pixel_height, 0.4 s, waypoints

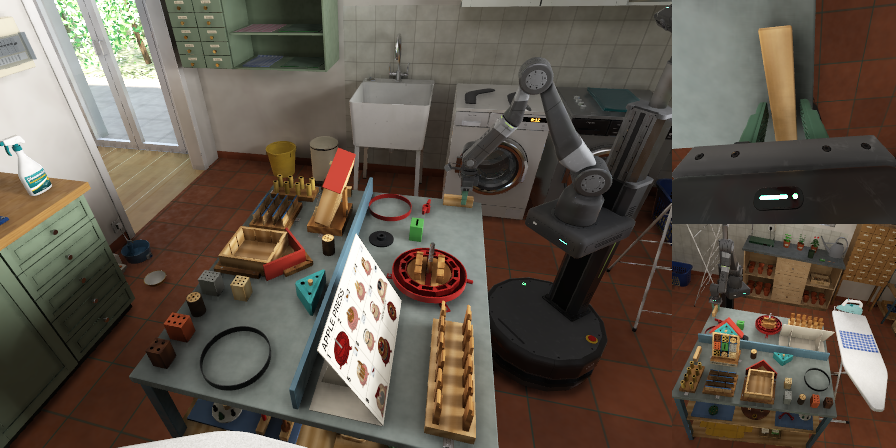R 526 944 1446, 0 100 0, 25 1 97, 40. Base. Camera 979, -2 59 81, 100 4 0

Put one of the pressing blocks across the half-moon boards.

R463197040500500500460 B500500500
